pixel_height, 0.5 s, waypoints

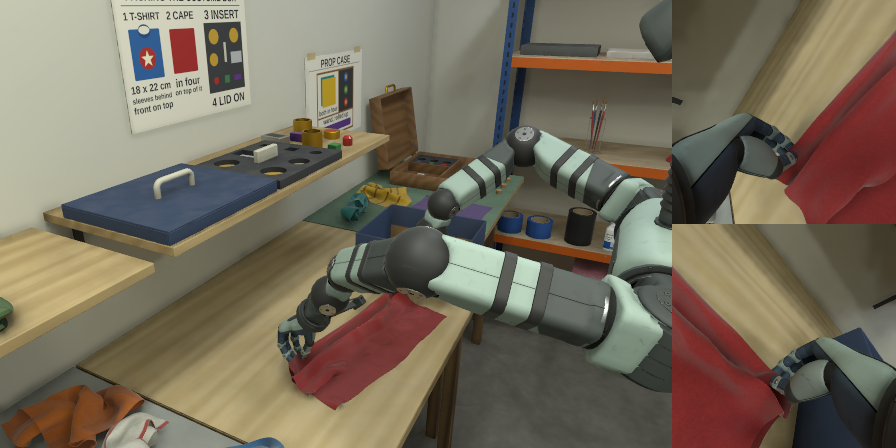R 133 647 1118, 2 100 -2, -76 3 65, 0, tips 13 35 103, 18 47 105, 4 47 104, -11 43 102. L -74 648 863, 2 100 -2, 76 -3 -65, 0, tips 13 -36 102, 17 -46 105, 3 -49 105, -11 -44 102. Base. Camera 693, 0 39 92, 100 0 0

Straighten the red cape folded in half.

R396273095498497497500t501510496i499492497m500497499r500501500 L308338094498496498500t501490496i500509497m501503499r500501500 B500500500
